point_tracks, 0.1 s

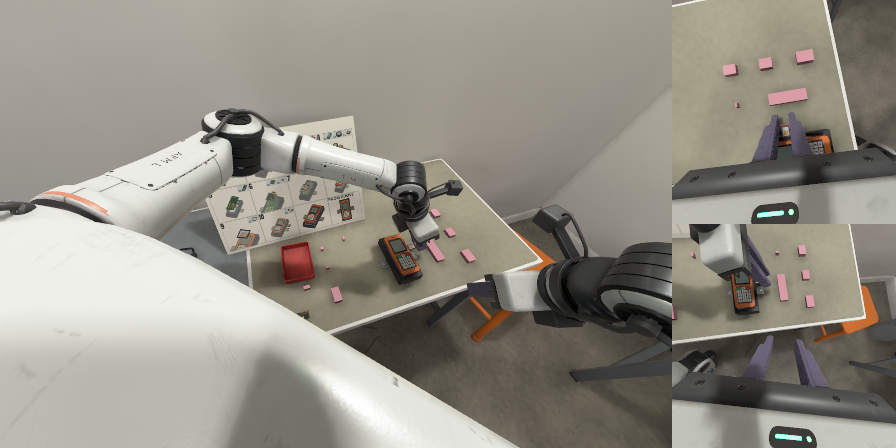R 291 124 431, 8 27 96, 100 -7 -6, 40. L 226 50 613, 37 49 79, 28 75 -59, 18. Base. Head 28 52. Camera 558, 0 -62 -79
0: (534.5, 287.7, 0.316)
1: (470.0, 288.3, 0.433)
2: (502.5, 286.6, 0.429)
10: (413.8, 219.4, 0.518)
11: (421.3, 247.1, 0.602)
12: (414.3, 235.8, 0.624)
base: (0.000, 0.000, 0.000)
head: (0.497, 0.907)

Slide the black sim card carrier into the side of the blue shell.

0: (534.4, 287.5, 0.316)
1: (469.9, 288.2, 0.433)
2: (502.4, 286.5, 0.429)
10: (412.9, 220.0, 0.518)
11: (420.2, 247.2, 0.603)
12: (413.8, 236.7, 0.624)
